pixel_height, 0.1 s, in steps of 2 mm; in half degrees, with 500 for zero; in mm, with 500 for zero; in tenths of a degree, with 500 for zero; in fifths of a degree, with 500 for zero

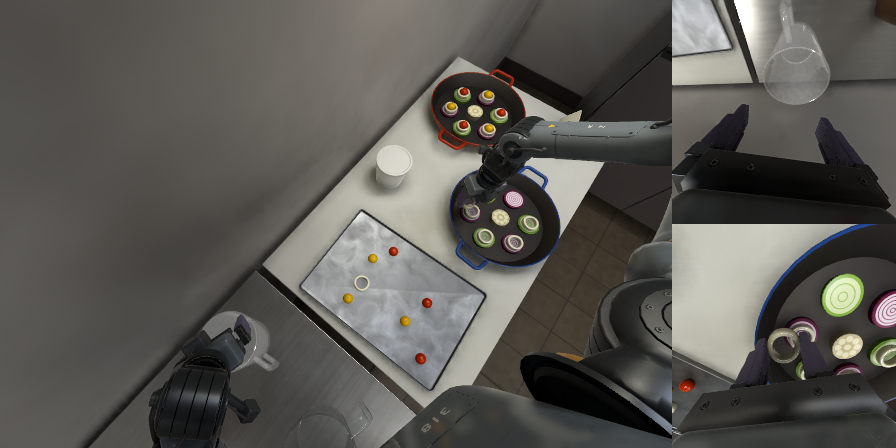R 395 814 396, 0 100 0, 98 0 19, 43. L -218 602 5, -24 91 34, -82 0 -58, 94. Base. Head -35 69. Camera 1893, 0 93 37, 100 0 0

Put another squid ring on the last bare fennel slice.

R482193539500500500499 L217339646 B500500500 E501500
